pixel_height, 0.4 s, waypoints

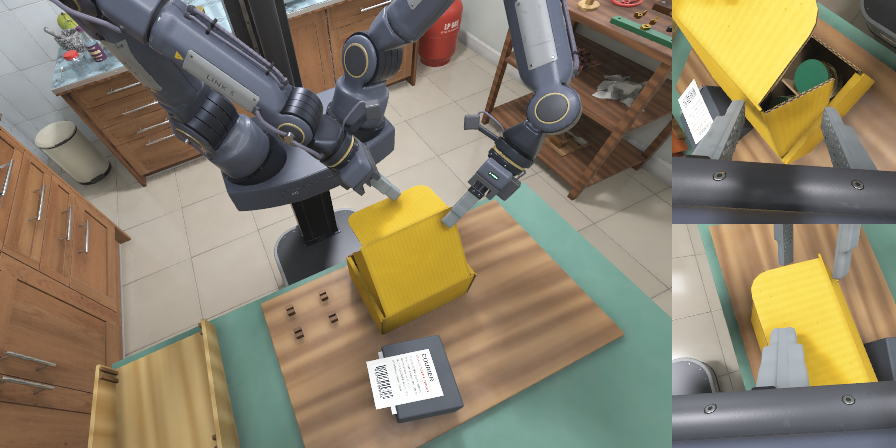R 49 486 405, 66 74 -12, 14 -28 -95, 0. L 162 525 372, -59 77 -26, 42 57 71, 65. Base. Camera 719, -10 82 57, 99 12 0

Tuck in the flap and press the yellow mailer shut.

R391203196500501500501 L452215185500499500499 B500500500
